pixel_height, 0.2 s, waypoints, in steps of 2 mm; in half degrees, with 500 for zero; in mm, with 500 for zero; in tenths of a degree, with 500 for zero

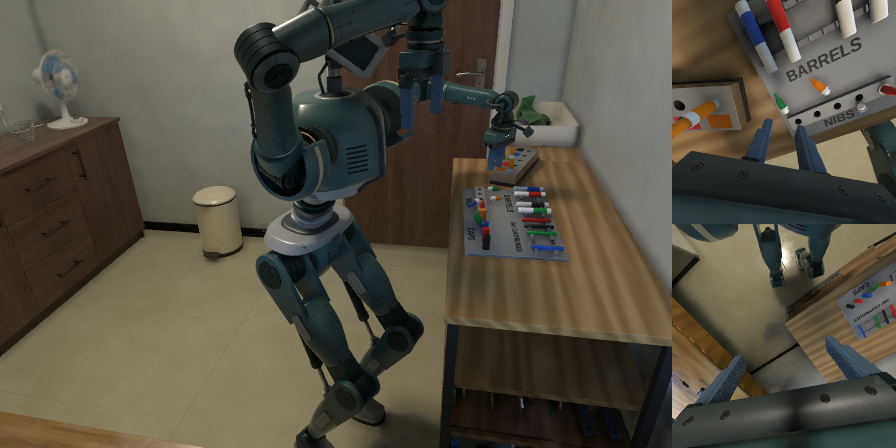R 153 247 929, 0 100 0, 58 0 82, 110. L 492 584 1520, -6 100 5, -77 -1 -64, 32. Base. Camera 1486, -2 45 89, 100 5 0

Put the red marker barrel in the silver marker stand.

R422114619 L523172446517444522500 B500500500
